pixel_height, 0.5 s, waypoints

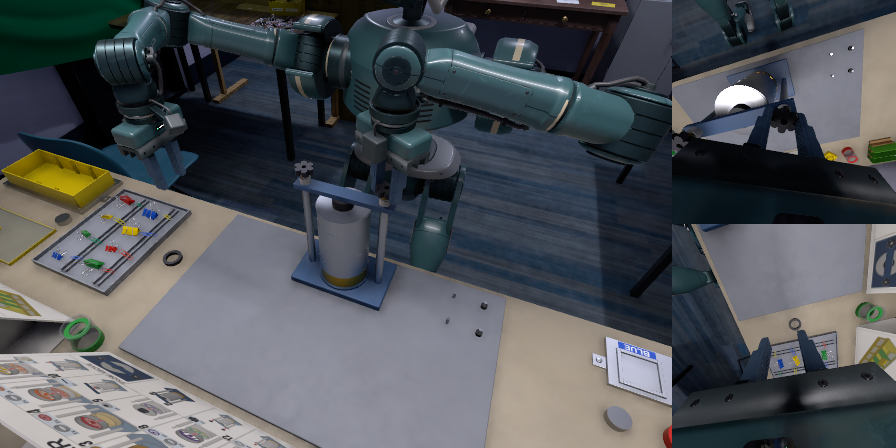R -316 425 565, 0 100 -1, -41 -1 -91, 38. L 75 398 482, 0 100 0, 61 0 -79, 32. Base. Camera 672, -1 70 71, 100 2 0

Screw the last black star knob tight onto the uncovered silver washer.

R169175247 L385189274500511499511 B500500500
